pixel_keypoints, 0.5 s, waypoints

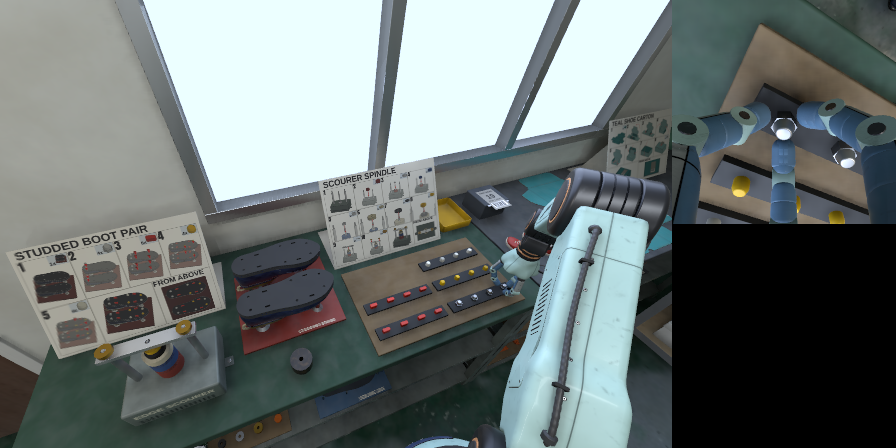R 522 190 874, 0 73 68, -94 23 -25, 23, tips 0 -20 147, 17 9 147, -17 9 147. Base. Camera 767, 0 -73 -68

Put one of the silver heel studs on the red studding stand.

R684553500669588497664591503t500507500i492496499m506496499 B500500500
